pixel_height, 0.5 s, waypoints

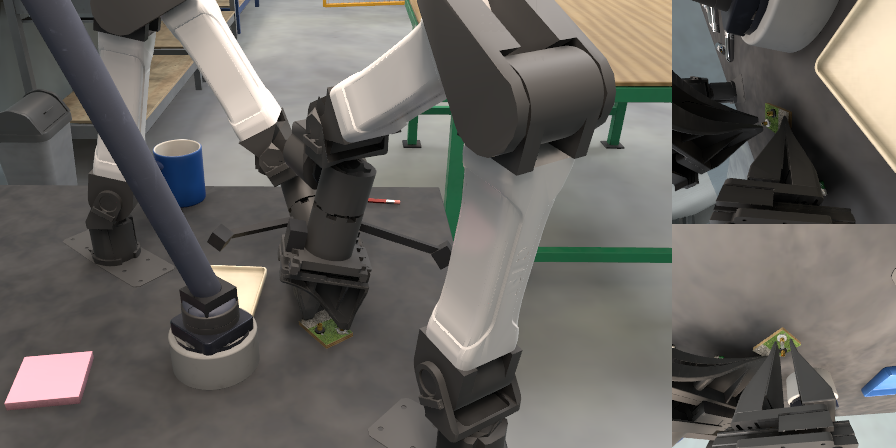R 8 476 643, -25 97 -3, 12 0 -99, 16. L -40 491 677, 28 57 -77, -19 82 54, 0. Camera 505, 0 48 88, 100 1 0

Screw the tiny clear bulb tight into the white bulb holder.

R343313031499411501500 L305310013500500501500
